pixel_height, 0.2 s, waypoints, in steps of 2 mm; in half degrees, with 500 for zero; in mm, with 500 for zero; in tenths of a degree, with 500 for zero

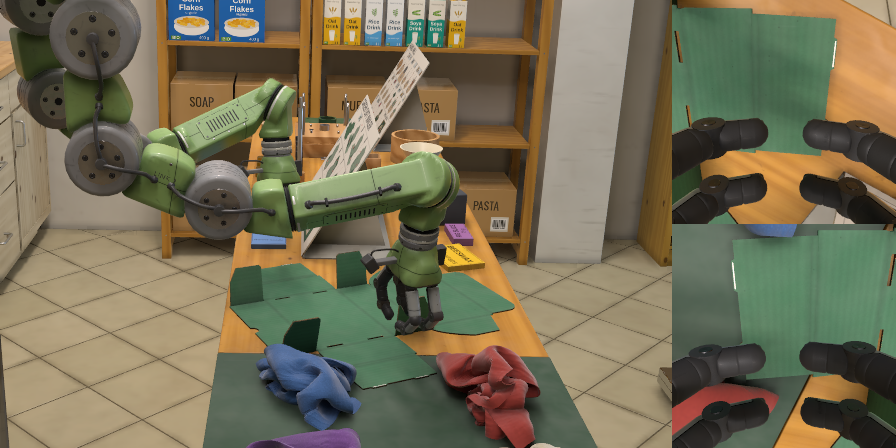R 130 664 1453, -8 98 16, -45 -18 88, 18, tips 18 -17 130, 18 17 131, -18 17 130, -18 -17 131. L -85 661 1873, 8 98 -16, -45 18 88, 18, tips 18 17 131, 18 -17 130, -18 -17 130, -18 18 131. Base. Camera 1592, 1 33 95, 100 -3 0

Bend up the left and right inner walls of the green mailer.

R402337458499500500499t500500500i500500500m500500500r500500500 L269233459500500501499t500500500i500500499m500501500r500500500 B500500500
